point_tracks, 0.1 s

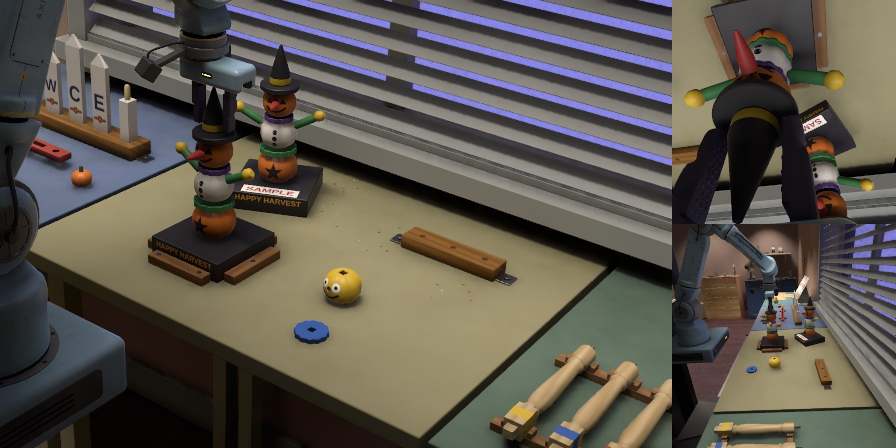R -187 -155 1573, -5 89 46, -83 -30 48, 41. Camera 817, 5 -88 -46
0: (202.1, 30.4, 1.518)
1: (218.9, 118.3, 1.559)
2: (185.8, 107.5, 1.588)

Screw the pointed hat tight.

0: (198.8, 32.1, 1.511)
1: (220.4, 117.0, 1.563)
2: (178.0, 112.8, 1.569)
